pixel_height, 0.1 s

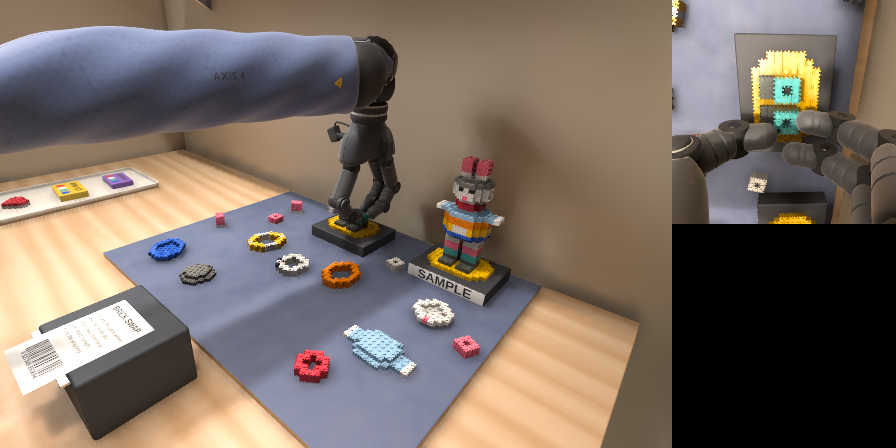R 56 295 652, 0 100 5, 71 -4 70, 10, tips 0 -17 159, 15 20 161, -15 10 157. Base. Camera 356, 1 43 90, 100 -2 0

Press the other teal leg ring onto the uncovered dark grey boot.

R363213072499502499507t500496500i500504500m500504500 B500500500
